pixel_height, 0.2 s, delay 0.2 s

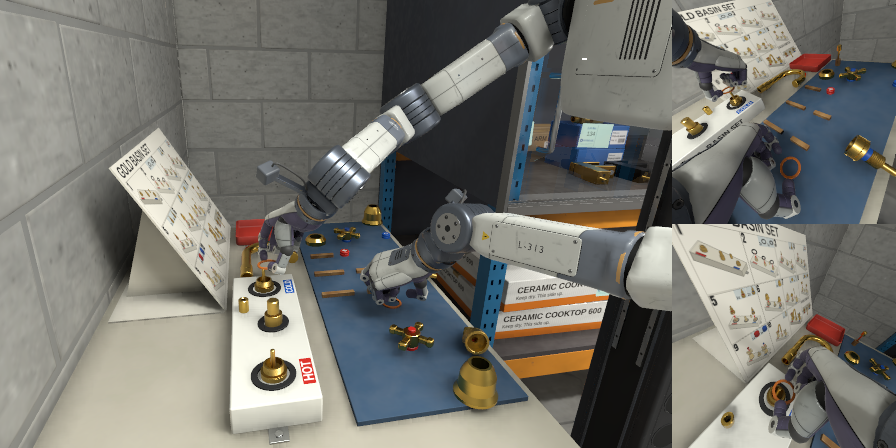R -113 333 673, -32 93 -17, -45 1 89, 18, tips 17 24 107, 17 69 108, 7 43 68, -10 41 60, -21 40 55. L 114 387 678, 12 93 35, 95 -1 -31, 24, tips 17 -20 107, 17 -74 108, 7 -43 74, -10 -40 66, -22 -39 60. Base. Camera 416, 1 35 94, 100 -2 0

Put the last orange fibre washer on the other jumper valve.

R261267080499498503496t500502499i500497499m500500500r500499500l500499500 L390295023500500501501t500500500i500500500m500500499r500499499l500500500 B500500500
